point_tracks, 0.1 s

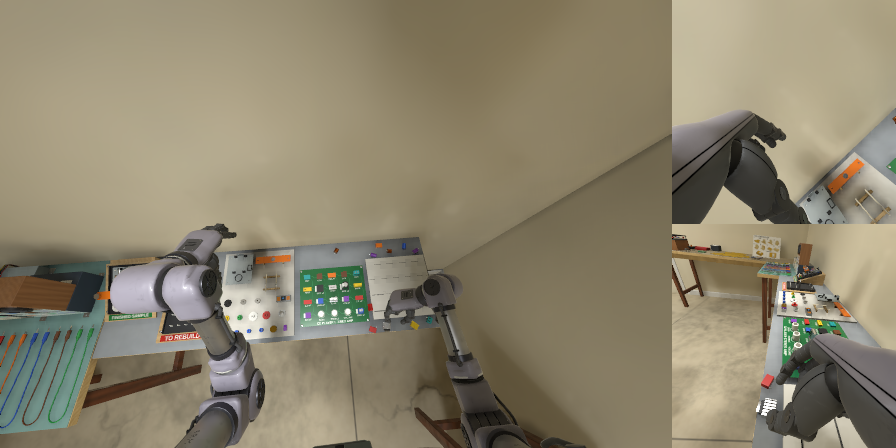R 206 330 772, -5 80 60, -98 -17 14, 19, tips 15 23 124, 22 69 125, 5 44 74, -11 40 65, -27 38 59. L -290 81 579, -7 38 92, -5 92 -38, 96, tips 15 12 123, 26 -105 124, 5 -106 125, -16 -106 122, -40 -102 103. Base. Head -6 64. Camera 930, 0 -43 -90
0: (402.9, 297.7, 0.700)
1: (400.5, 320.0, 0.769)
2: (389.1, 317.5, 0.774)
3: (0.015, 0.023, 0.124)
4: (0.022, 0.069, 0.125)
5: (0.005, 0.044, 0.074)
6: (-0.011, 0.040, 0.065)
7: (-0.027, 0.038, 0.059)
10: (200.2, 239.8, 0.468)
11: (217.1, 277.0, 0.557)
12: (228.2, 233.1, 0.601)
13: (0.015, 0.012, 0.123)
14: (0.026, -0.105, 0.124)
15: (0.005, -0.106, 0.125)
16: (-0.016, -0.106, 0.122)
17: (-0.040, -0.102, 0.103)
base: (0.000, 0.000, 0.000)
head: (-0.099, 1.122)

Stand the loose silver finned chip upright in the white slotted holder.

0: (399.0, 300.5, 0.726)
1: (398.0, 322.9, 0.792)
2: (385.9, 320.3, 0.798)
3: (0.015, 0.020, 0.124)
4: (0.023, 0.072, 0.126)
5: (0.005, 0.043, 0.074)
6: (-0.011, 0.039, 0.066)
10: (200.3, 239.8, 0.468)
11: (217.1, 277.0, 0.557)
12: (228.2, 233.1, 0.601)
